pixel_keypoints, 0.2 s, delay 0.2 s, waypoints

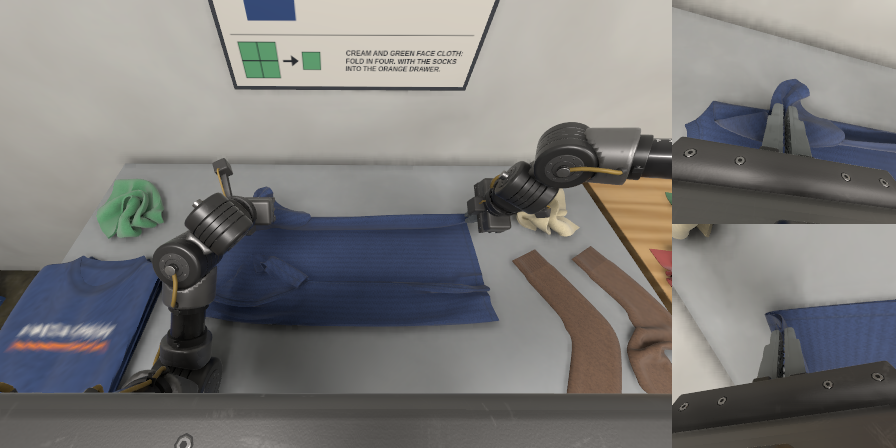R 336 -17 704, 0 23 97, -1 97 -23, 4. L -175 -47 633, 1 -23 97, 100 0 -1, 5. Base. Head 0 54. Camera 1444, 0 -58 -81

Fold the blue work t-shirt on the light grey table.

R659467502631479503633497500 L403484502428468502414468502 B500500500 E500500
